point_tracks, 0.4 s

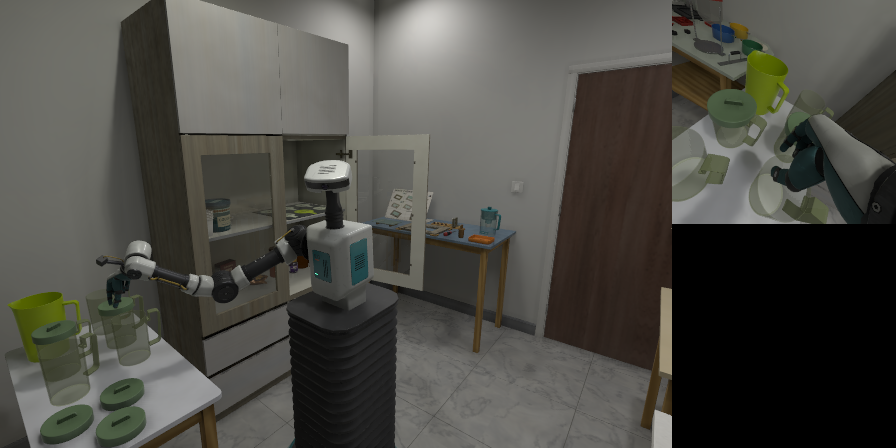R -789 278 1234, -15 99 3, -79 -14 59, 14, tips 15 27 125, 15 67 125, 6 44 73, -10 41 65, -22 39 59. Base. Camera 1558, -1 -97 -23
0: (116.8, 268.1, 1.231)
1: (114.2, 302.8, 1.224)
2: (110.2, 300.2, 1.244)
3: (0.015, 0.027, 0.125)
4: (0.015, 0.067, 0.125)
5: (0.006, 0.044, 0.073)
6: (-0.010, 0.041, 0.065)
7: (-0.022, 0.039, 0.059)
base: (0.000, 0.000, 0.000)

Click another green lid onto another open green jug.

0: (116.4, 277.4, 1.146)
1: (113.3, 314.8, 1.139)
2: (109.5, 311.7, 1.160)
3: (0.015, 0.026, 0.125)
4: (0.016, 0.067, 0.125)
5: (0.006, 0.044, 0.074)
6: (-0.010, 0.040, 0.066)
7: (-0.021, 0.039, 0.059)
